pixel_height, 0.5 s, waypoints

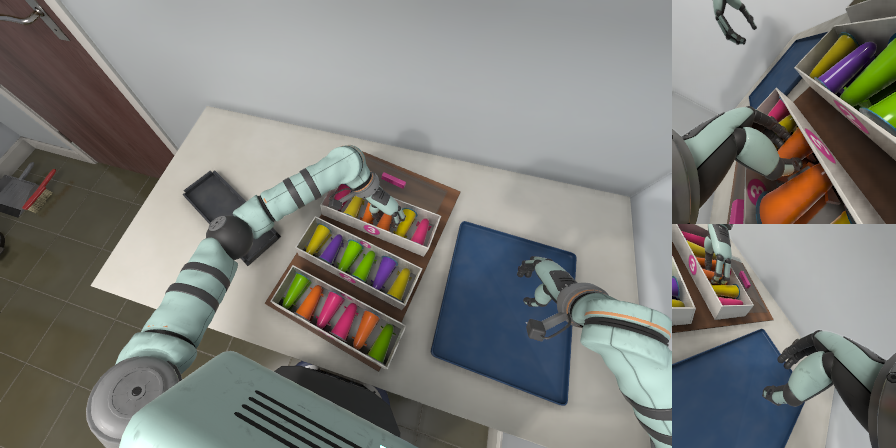R 329 589 137, 0 100 0, 10 0 99, 38, tips 13 15 104, 18 64 105, 4 65 106. L 92 715 339, 8 99 -6, -91 10 40, 24, tips 13 -21 104, 18 -58 105, 3 -58 104. Base. Camera 760, -4 91 42, 100 5 0

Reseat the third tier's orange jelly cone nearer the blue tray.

R526286171500500500499t500500500i500500500m500500500 L385219050500500500485t502489498i499509498m500503500 B500500500
